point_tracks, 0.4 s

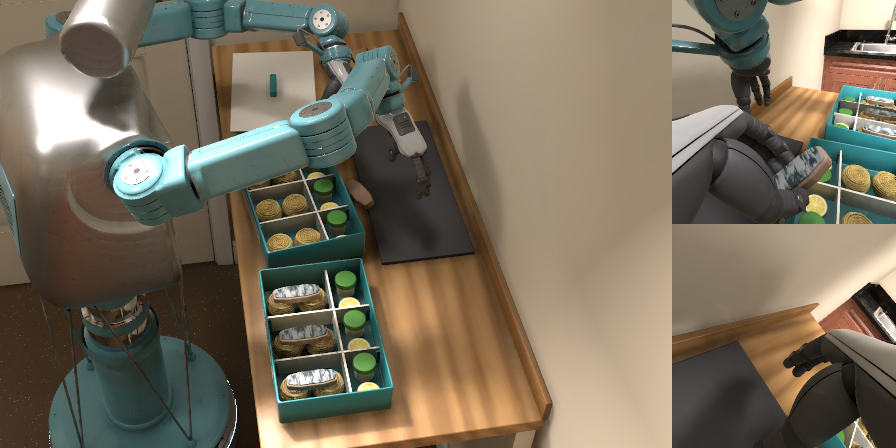R 141 -99 1841, 0 70 72, 49 63 -61, 96, tips 15 -11 123, 21 104 125, 4 104 125. L -6 -191 1894, -35 92 17, -81 -39 44, 27, tips 15 -27 124, 21 -68 125, 4 -69 125. Base. Camera 1386, 0 -70 -71
0: (410.7, 125.4, 1.755)
1: (391.5, 155.4, 1.876)
2: (423.0, 190.6, 1.805)
3: (0.015, -0.011, 0.123)
4: (0.021, 0.104, 0.125)
5: (0.004, 0.104, 0.125)
10: (353.3, 72.0, 1.874)
11: (322.7, 124.4, 1.904)
12: (341.5, 132.4, 1.883)
13: (0.015, -0.027, 0.124)
14: (0.021, -0.068, 0.125)
15: (0.004, -0.069, 0.125)
base: (0.000, 0.000, 0.000)

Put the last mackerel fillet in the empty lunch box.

0: (410.7, 125.4, 1.755)
1: (391.5, 155.3, 1.876)
2: (422.9, 190.6, 1.805)
5: (0.004, 0.105, 0.125)
10: (332.8, 85.2, 1.834)
11: (309.3, 137.0, 1.890)
12: (319.9, 144.2, 1.872)
13: (0.016, -0.034, 0.122)
14: (0.021, -0.064, 0.124)
15: (0.004, -0.067, 0.124)
